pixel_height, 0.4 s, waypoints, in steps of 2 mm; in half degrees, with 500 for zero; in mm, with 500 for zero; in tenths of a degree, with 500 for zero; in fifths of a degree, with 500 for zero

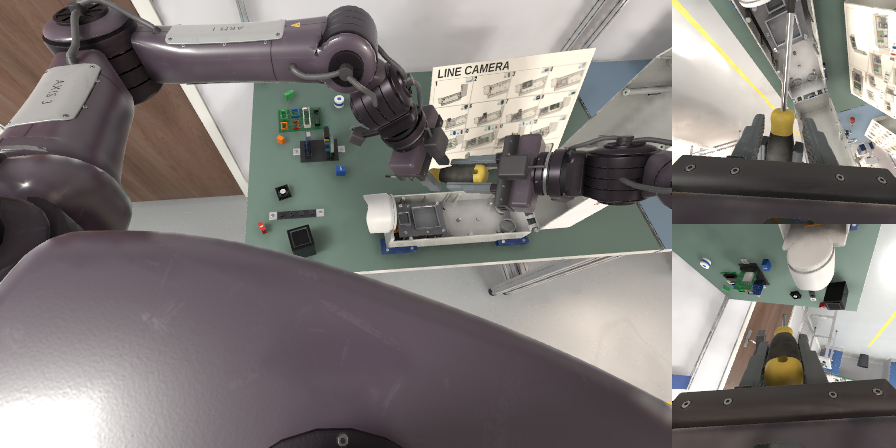R 215 437 289, -71 59 38, -20 35 -92, 31. L 188 453 304, 62 79 -5, 34 -21 92, 44. Base. Head 20 66. Camera 1600, 0 91 40, 100 0 0

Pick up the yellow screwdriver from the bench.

R449168581525442484469 L412159594499500499500 B500500500
